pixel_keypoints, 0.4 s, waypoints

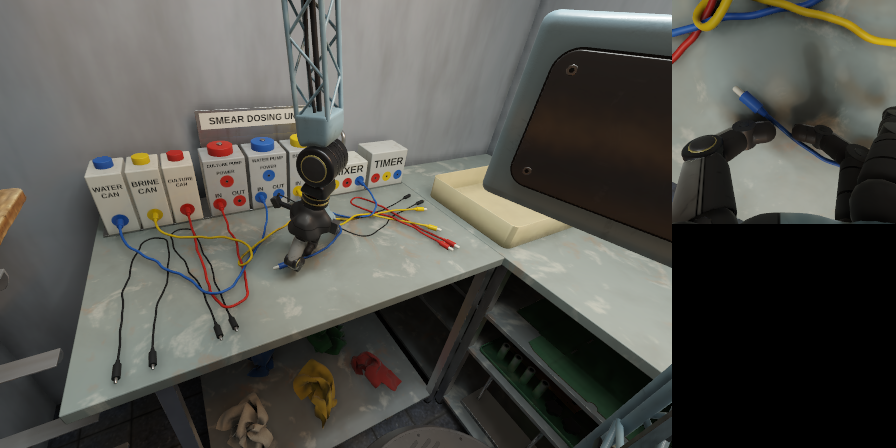R -81 86 787, -20 76 62, 40 -52 76, 19, tips 0 -22 158, 30 124 157, 0 20 160, -30 131 151. Camera 1332, 7 -82 -56

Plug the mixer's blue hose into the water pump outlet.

R472486486461546492467536485t500500500i500500500m500500500r500496503
